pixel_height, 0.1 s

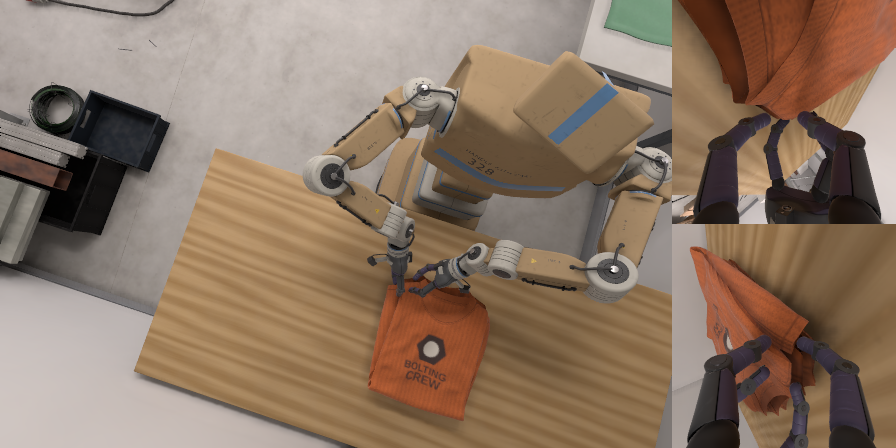R 190 1147 -76, 9 69 -71, -9 72 69, 30, tips 0 -23 146, 0 23 146. L 243 1136 -65, -58 76 -30, -38 -58 -72, 31, tips 0 24 146, 0 -23 146. Base. Camera 1216, 0 99 10, 100 0 0

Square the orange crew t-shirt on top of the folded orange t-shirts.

R396286069500500500490t500506500i500495500 L413282075500500500509t500500500i500491502 B500500500
